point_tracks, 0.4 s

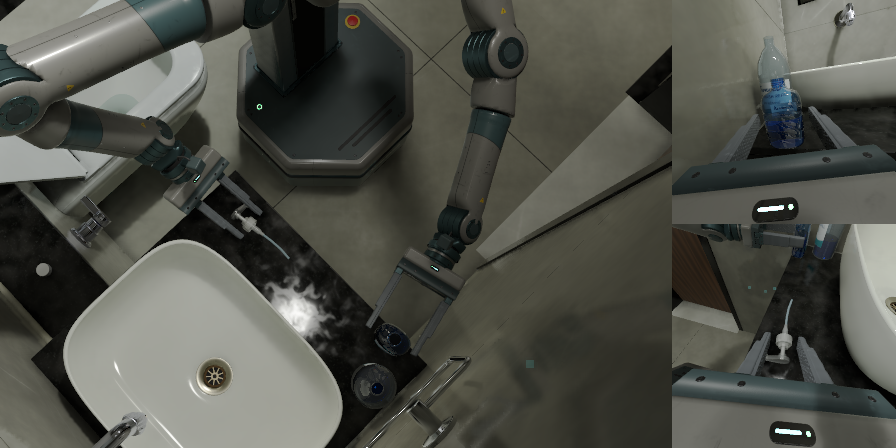R -183 -6 1387, 60 56 57, -60 79 -15, 50. L 111 217 1318, -53 83 -16, -85 -52 9, 90. Camera 2257, 1 -18 -98
0: (203.0, 185.0, 1.319)
1: (255.5, 206.6, 1.392)
2: (234.3, 233.6, 1.382)
10: (423.9, 282.4, 1.338)
11: (368.2, 319.9, 1.323)
12: (417.0, 350.2, 1.314)

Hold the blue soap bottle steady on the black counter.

0: (206.5, 187.5, 1.326)
1: (258.5, 209.0, 1.399)
2: (237.3, 235.8, 1.389)
10: (422.3, 283.9, 1.336)
11: (366.8, 321.8, 1.322)
12: (415.7, 351.9, 1.312)
